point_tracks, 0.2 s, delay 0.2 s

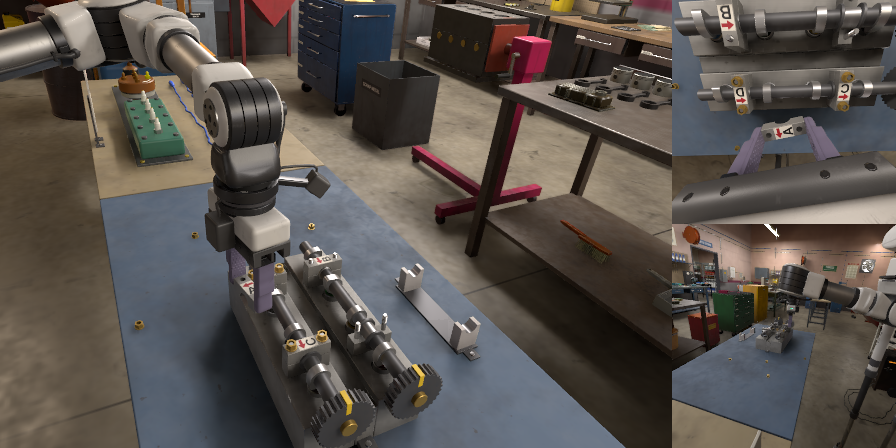R -108 78 596, -7 85 53, 60 46 -65, 55. Base. Camera 530, 6 -85 -52
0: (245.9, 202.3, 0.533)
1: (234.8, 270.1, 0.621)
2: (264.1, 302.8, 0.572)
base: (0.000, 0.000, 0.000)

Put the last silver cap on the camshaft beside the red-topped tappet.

0: (302.7, 193.4, 0.520)
1: (275.9, 272.7, 0.592)
2: (324.7, 287.0, 0.575)
